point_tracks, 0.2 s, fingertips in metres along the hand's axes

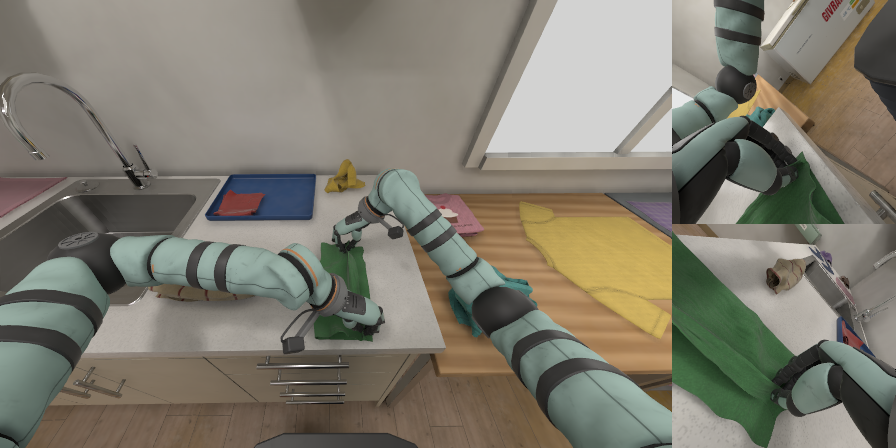R 29 62 573, 4 73 68, -100 -2 8, 0, tips 11 37 103, 19 47 105, 3 48 105. L 52 200 425, 9 69 72, -99 4 9, 0, tips 11 -35 103, 17 -44 104, 3 -47 104. Base. Head 0 35. Camera 1364, 0 -73 -68
0: (346.4, 211.4, 0.490)
1: (350.4, 247.3, 0.572)
2: (342.6, 247.1, 0.573)
3 thumb: (0.011, 0.037, 0.103)
4 index: (0.019, 0.047, 0.105)
5 middle: (0.003, 0.048, 0.105)
10: (361.6, 300.1, 0.339)
11: (356.9, 328.0, 0.426)
12: (367.5, 328.1, 0.425)
13 thumb: (0.011, -0.035, 0.103)
14 index: (0.017, -0.044, 0.104)
15 middle: (0.003, -0.047, 0.104)
base: (0.000, 0.000, 0.000)
head: (0.000, 0.611)

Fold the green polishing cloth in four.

0: (346.5, 211.1, 0.491)
1: (350.2, 247.1, 0.573)
2: (342.4, 246.9, 0.574)
3 thumb: (0.014, 0.046, 0.099)
4 index: (0.017, 0.038, 0.101)
5 middle: (0.004, 0.044, 0.103)
10: (361.5, 300.7, 0.339)
11: (356.9, 328.6, 0.426)
12: (367.4, 328.6, 0.425)
13 thumb: (0.014, -0.045, 0.099)
14 index: (0.017, -0.038, 0.102)
15 middle: (0.004, -0.045, 0.103)
